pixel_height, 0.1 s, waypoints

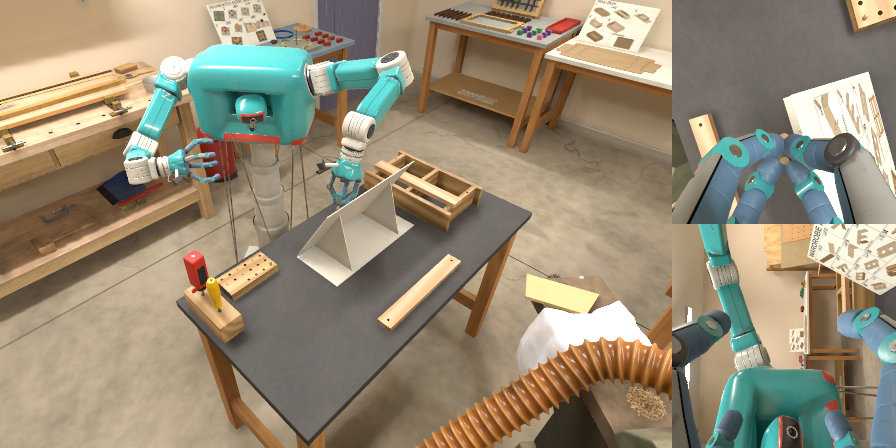R -370 687 1106, 96 -1 29, -20 70 69, 92, tips 0 -53 123, 53 0 123, 0 53 123, -53 0 123. L 15 723 947, -22 94 -25, -94 -14 31, 2, tips 0 8 122, 7 0 123, 0 -7 123, -8 0 123. Base. Camera 1033, 0 65 76, 100 -1 0

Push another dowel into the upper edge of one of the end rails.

R212158346501500502499t500500500i501500500m500500500r499500500 L352201306500498498498t500489493i482500488m499518488r520500487 B500500500
